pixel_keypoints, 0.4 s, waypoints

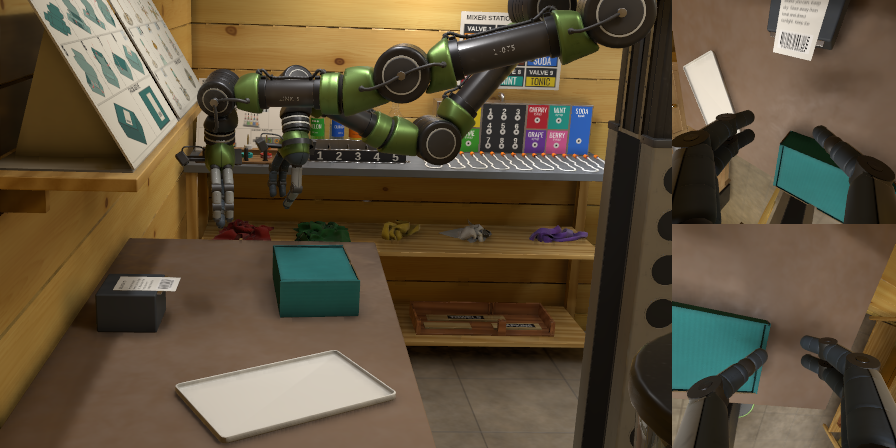R -115 -62 1853, -23 88 42, -41 -48 78, 36, tips 0 -27 146, 12 26 147, -12 26 146. L -219 -14 1643, 5 99 -13, -19 14 97, 64, tips 0 41 146, 12 -40 147, -12 -40 147. Base. Camera 1422, 3 -96 -27

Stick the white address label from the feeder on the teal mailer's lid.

R458409506452494505442475507t500500500i500500500m500500500 L398413504386505486381494502t500486500i500513500m500513500 B500500500
